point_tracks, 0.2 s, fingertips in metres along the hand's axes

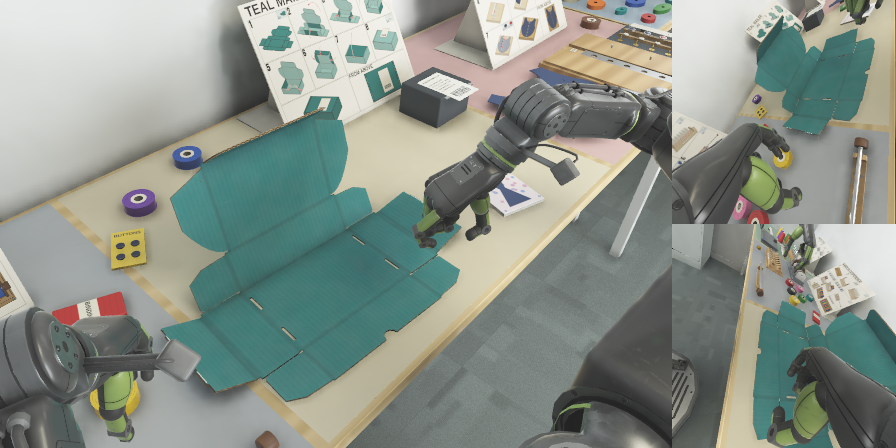R 166 30 845, -1 76 65, -95 19 -24, 30, tips 16 16 107, 16 78 108, 6 44 74, -10 40 66, -21 39 60. L -207 177 587, -1 77 64, 8 64 -77, 53, tips 15 -13 124, 24 -80 126, 6 -81 125, -10 -40 66, -21 -39 59. Base. Camera 669, 2 -76 -65
0: (461.2, 176.4, 0.768)
1: (464.1, 239.8, 0.851)
2: (433.4, 246.7, 0.839)
3 thumb: (0.016, 0.016, 0.107)
4 index: (0.016, 0.078, 0.108)
5 middle: (0.006, 0.044, 0.074)
6 ring: (-0.010, 0.040, 0.066)
7 little: (-0.021, 0.039, 0.060)
10: (101.0, 319.5, 0.510)
11: (123.3, 430.6, 0.559)
12: (137.4, 367.9, 0.615)
13 thumb: (0.015, -0.013, 0.124)
14 index: (0.024, -0.080, 0.126)
15 middle: (0.006, -0.081, 0.125)
16 ring: (-0.010, -0.040, 0.066)
17 little: (-0.021, -0.039, 0.059)
base: (0.000, 0.000, 0.000)

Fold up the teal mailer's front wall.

0: (457.6, 180.0, 0.771)
1: (461.8, 244.3, 0.852)
2: (429.6, 248.5, 0.845)
4 index: (0.016, 0.078, 0.107)
5 middle: (0.006, 0.044, 0.075)
6 ring: (-0.010, 0.040, 0.067)
10: (142.1, 289.4, 0.550)
11: (156.0, 397.1, 0.598)
12: (172.9, 338.2, 0.657)
13 thumb: (0.015, -0.011, 0.124)
14 index: (0.024, -0.083, 0.126)
15 middle: (0.006, -0.083, 0.125)
17 little: (-0.021, -0.039, 0.060)
